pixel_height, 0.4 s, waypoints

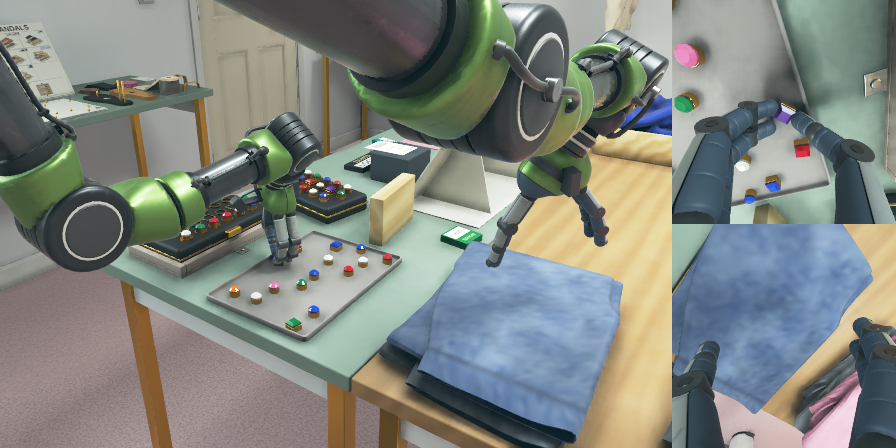R 281 343 670, 12 98 15, 97 -15 20, 126, tips 0 -75 146, 12 74 147, -12 74 147. L -106 476 903, 0 100 0, -50 0 87, 13, tips 0 16 145, 12 -15 147, -12 -15 146. Camera 503, 0 42 91, 100 1 0

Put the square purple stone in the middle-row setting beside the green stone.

R545243160 L281255028500500500501t500500500i500500501m500500501
